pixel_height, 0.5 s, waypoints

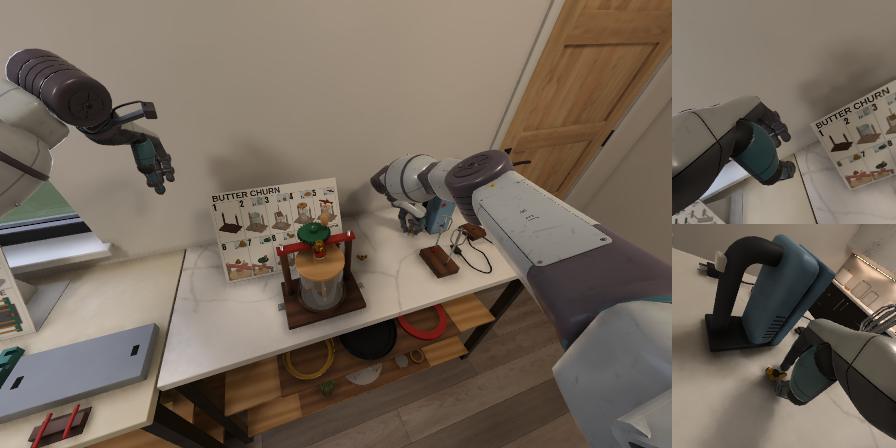R 311 656 757, 8 100 -3, 89 -8 -45, 8, tips 21 38 153, 23 80 155, 8 54 93. L -433 299 529, 0 100 0, 33 0 -94, 36, tips 21 -30 153, 34 -86 155, 9 -86 154. Base. Head -18 40. Camera 678, 0 64 77, 100 0 0

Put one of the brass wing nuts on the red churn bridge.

R410228025499500499494t500504501i501494500m500500500 L161179380500500500499t500499500i500500500m500500500 B500500500 E501500
